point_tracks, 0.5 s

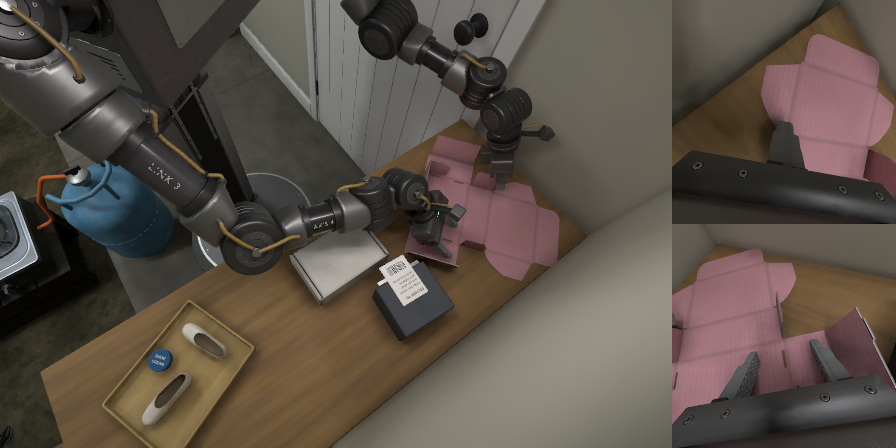R 263 34 815, 63 50 60, -31 86 -40, 70. L 406 -100 865, 29 63 72, -30 78 -55, 0. Base. Camera 767, 2 -42 -91
0: (423.7, 210.6, 0.743)
1: (451.6, 220.8, 0.833)
2: (444.7, 254.9, 0.797)
10: (502.1, 144.3, 0.778)
11: (499.4, 185.6, 0.859)
12: (499.7, 179.8, 0.870)
base: (0.000, 0.000, 0.000)

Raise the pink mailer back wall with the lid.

0: (423.0, 213.3, 0.751)
1: (450.2, 223.0, 0.842)
2: (443.5, 256.8, 0.806)
10: (482.3, 133.4, 0.751)
11: (487.2, 173.7, 0.834)
12: (488.0, 167.3, 0.843)
